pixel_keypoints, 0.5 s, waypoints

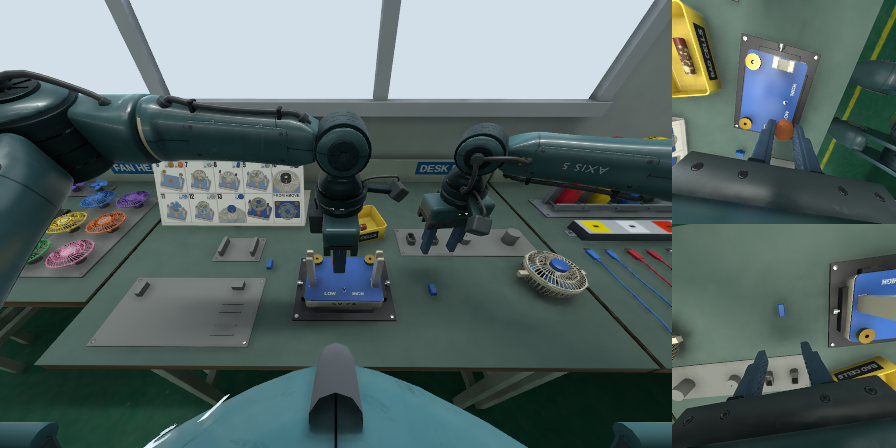R 213 46 467, 1 75 67, -99 7 -7, 46. L 6 62 398, -1 74 67, 0 67 -74, 24. Base. Head 0 42. Camera 448, 0 -74 -67

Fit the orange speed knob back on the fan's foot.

R670456472651522496629538457 L511500572508582571508560546 B500500500 E500500
